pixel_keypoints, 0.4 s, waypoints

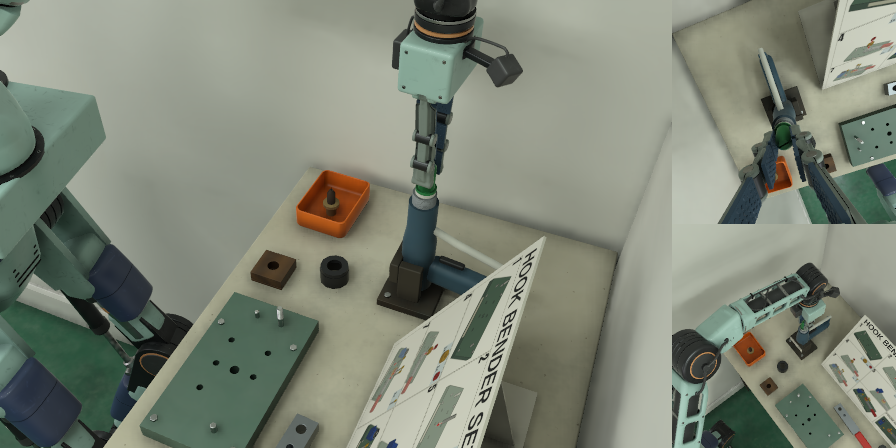R 114 -73 891, 0 73 69, -47 61 -64, 19. Base. Camera 791, 0 -72 -69

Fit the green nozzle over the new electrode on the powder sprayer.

R600286502603386515578439487
